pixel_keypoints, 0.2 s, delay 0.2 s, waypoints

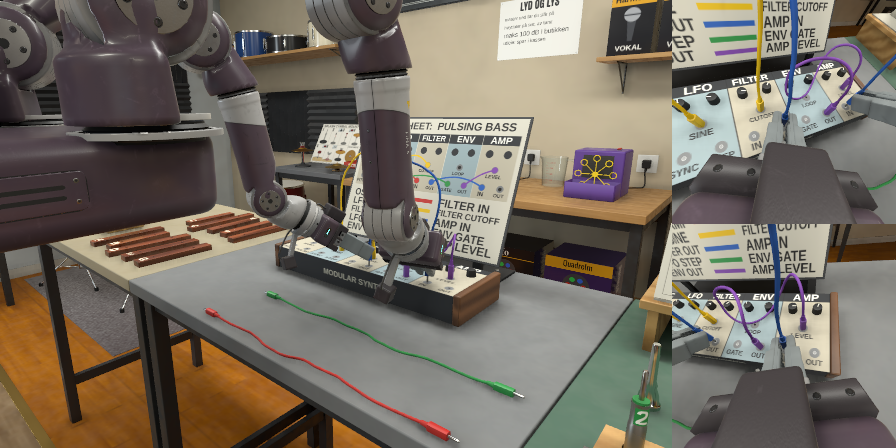R 158 74 810, 38 38 84, 89 10 -45, 9. L 56 52 907, 80 44 40, 33 24 -92, 9. Base. Camera 363, -2 -97 -25

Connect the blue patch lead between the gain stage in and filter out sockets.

R571530501582564498593566503 L477500500529543504525538496 B500500500
